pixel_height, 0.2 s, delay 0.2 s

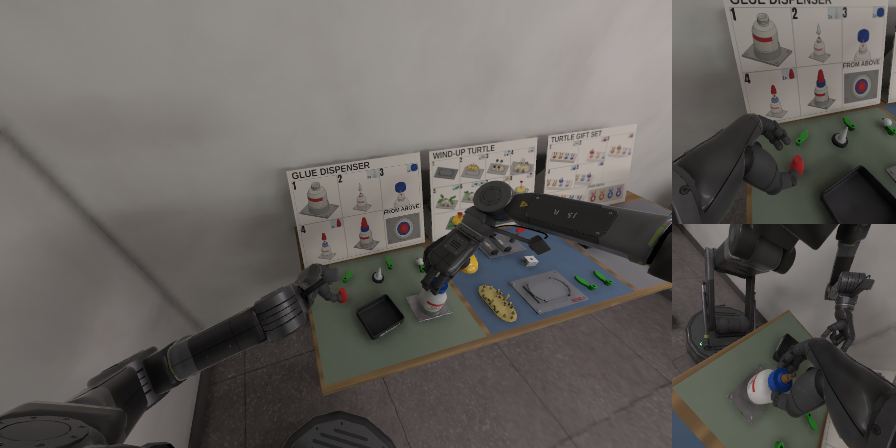R 244 475 301, 0 100 -1, -86 -1 -51, 30, tips 15 25 124, 24 70 125, 6 70 124, -10 40 61, -21 39 56. L -13 515 317, 55 82 18, 31 0 -95, 39, tips 15 -20 124, 24 -74 126, 6 -73 125, -10 -41 66, -22 -39 60. Base. Camera 580, -1 68 74, 100 1 0

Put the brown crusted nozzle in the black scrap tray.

R438283105501413500485t503531489i498484496m500486495r500501496l500501497 L333287065500500500501t500500500i500500500m500499500r500500500l500500500 B500500500
